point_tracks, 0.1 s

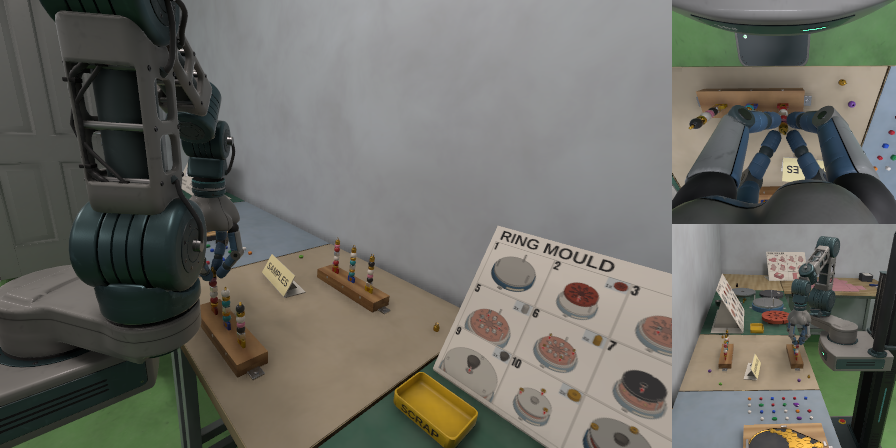R -256 93 670, -9 95 31, 8 -31 95, 18, tips 0 -19 157, 18 0 158, 0 18 158, -19 0 158. Base. Camera 442, 7 -95 -31
0: (209.0, 212.3, 0.632)
1: (206.9, 272.0, 0.652)
2: (214.9, 263.9, 0.687)
3: (0.000, -0.019, 0.157)
4: (0.018, 0.000, 0.158)
5: (0.000, 0.018, 0.158)
6: (-0.019, 0.000, 0.158)
base: (0.000, 0.000, 0.000)

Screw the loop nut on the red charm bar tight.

0: (208.6, 212.3, 0.632)
1: (212.0, 272.0, 0.654)
2: (210.1, 264.0, 0.686)
4: (0.018, 0.000, 0.157)
